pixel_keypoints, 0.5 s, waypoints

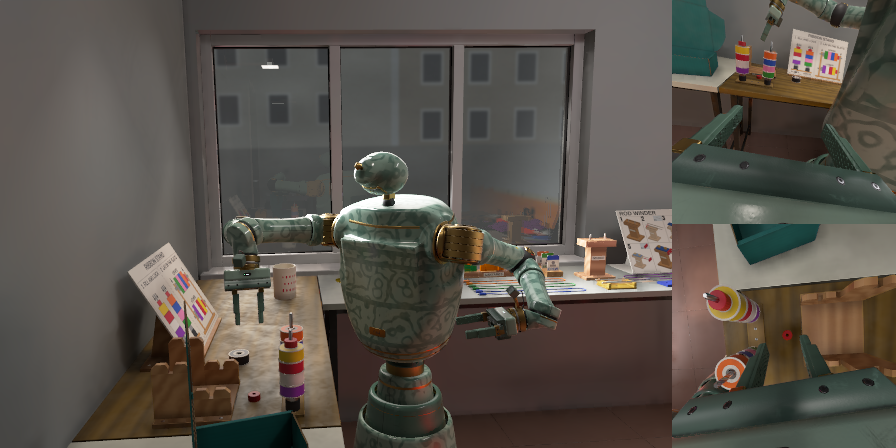R -210 231 1243, 9 97 -21, -98 4 -22, 44. L 346 277 1375, -99 16 4, 2 -11 99, 110. Base. Camera 1419, -2 -99 -14

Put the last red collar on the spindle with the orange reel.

R404623511419695511394699511 L672642500 B500500500
